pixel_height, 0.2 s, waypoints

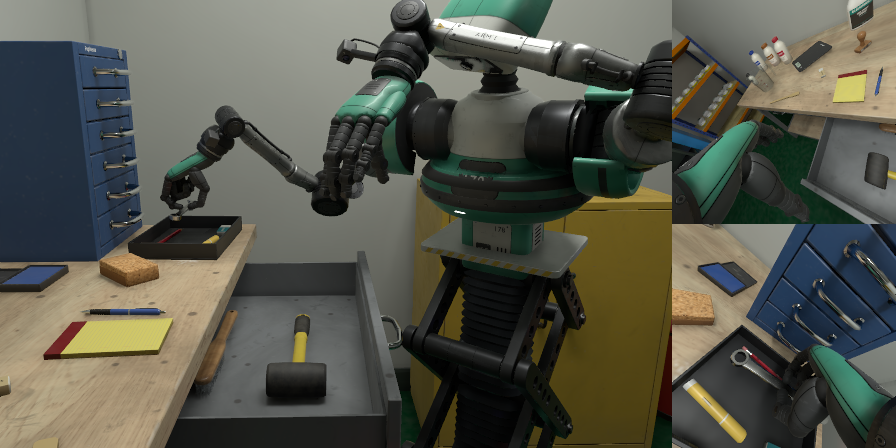R -332 268 1172, 0 100 0, -100 0 0, 2, tips 18 34 107, 18 57 108, 7 44 64, -10 42 57, -22 42 51. L 28 121 706, 0 100 0, 63 0 78, 96, tips 15 12 123, 21 -106 124, 4 -106 125, -13 -107 122, -28 -104 102. Camera 493, 0 25 97, 100 0 0

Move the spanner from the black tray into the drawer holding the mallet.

R185211224500500500498t500506497i501494497m500500500r499501499l500500500 L357180372
